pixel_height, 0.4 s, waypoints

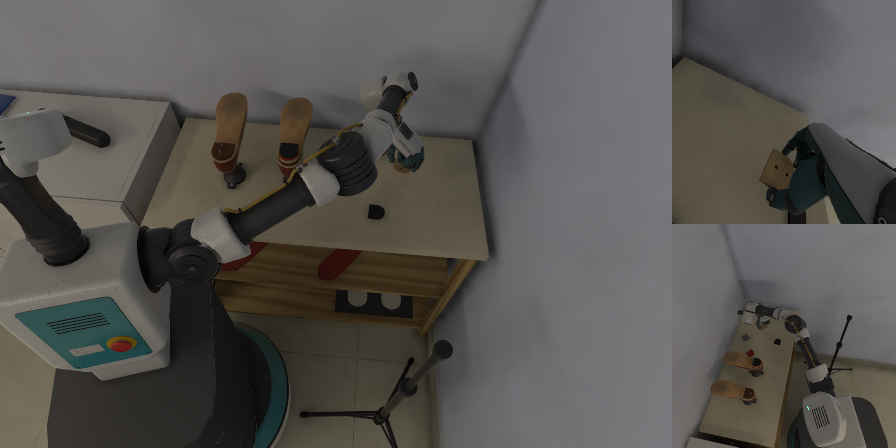R 213 823 741, -2 100 -5, 88 0 -47, 34, tips 15 12 124, 15 78 125, 6 44 72, -9 41 64, -21 39 59. Base. Camera 922, 2 84 55, 100 -3 0

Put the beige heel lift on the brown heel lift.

R360142171502487503498t500501500i500498500m500500501r500500500l500500500 B500500500
